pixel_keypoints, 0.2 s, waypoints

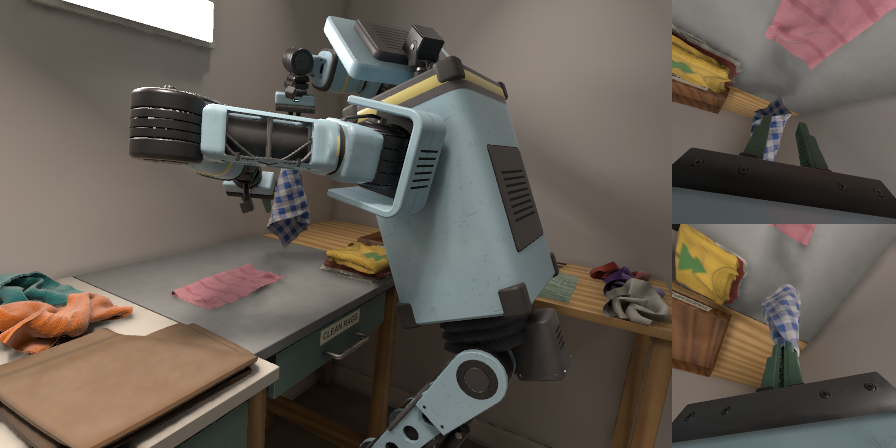R -126 -256 1265, -10 92 39, -98 -4 -17, 3. L -192 -44 1080, 5 49 87, -99 -9 11, 35. Base. Camera 1192, 7 -98 -19

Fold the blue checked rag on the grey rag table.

R461294488464359490454358489 L412431500 B500500500
